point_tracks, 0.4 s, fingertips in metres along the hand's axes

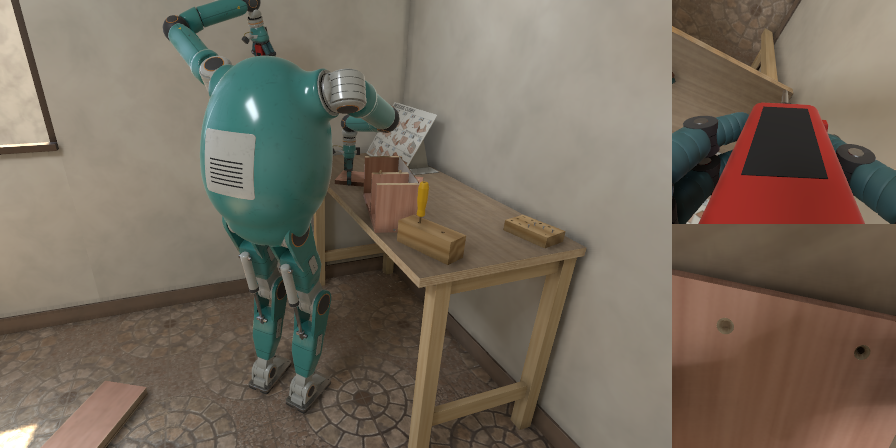R 56 -206 1813, -1 91 42, 1 -42 91, 126, tips 0 -85 140, 12 86 140, -12 81 143. L -293 -666 1717, 12 75 65, -75 -36 56, 35, tips 0 26 144, 12 -26 146, -12 -26 146. Base. Camera 1325, 1 -91 -41
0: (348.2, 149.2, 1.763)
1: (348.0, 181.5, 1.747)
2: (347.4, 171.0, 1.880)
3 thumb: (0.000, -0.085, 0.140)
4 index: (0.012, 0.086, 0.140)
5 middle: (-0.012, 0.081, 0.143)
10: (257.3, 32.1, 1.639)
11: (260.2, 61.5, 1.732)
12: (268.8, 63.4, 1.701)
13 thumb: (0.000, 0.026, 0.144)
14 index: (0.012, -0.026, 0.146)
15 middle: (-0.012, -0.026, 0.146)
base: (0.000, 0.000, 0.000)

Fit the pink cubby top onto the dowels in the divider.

0: (343.6, 149.6, 1.764)
1: (348.3, 181.7, 1.749)
2: (338.4, 171.8, 1.877)
3 thumb: (0.000, -0.069, 0.147)
4 index: (0.012, 0.064, 0.149)
5 middle: (-0.012, 0.074, 0.146)
10: (257.3, 31.9, 1.638)
11: (261.3, 61.6, 1.727)
12: (267.5, 62.9, 1.705)
13 thumb: (0.000, -0.019, 0.118)
14 index: (0.012, 0.013, 0.127)
15 middle: (-0.012, 0.012, 0.128)
